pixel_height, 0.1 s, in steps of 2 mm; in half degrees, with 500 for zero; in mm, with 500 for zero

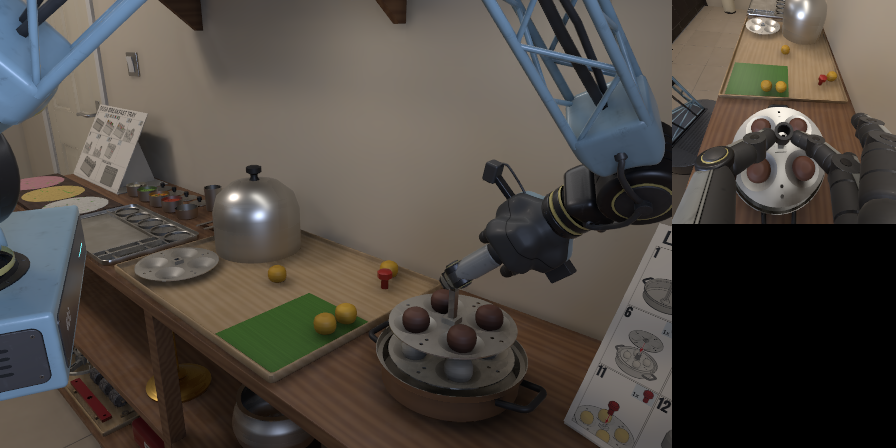R 177 319 683, -47 67 58, 75 -5 66, 18, tips 0 -23 175, 30 96 176, 0 18 178, -30 96 176. Camera 1328, 0 34 94, 100 1 0

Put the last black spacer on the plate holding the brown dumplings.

R461286493500500500485t500506498i500500500m500491497r500500500
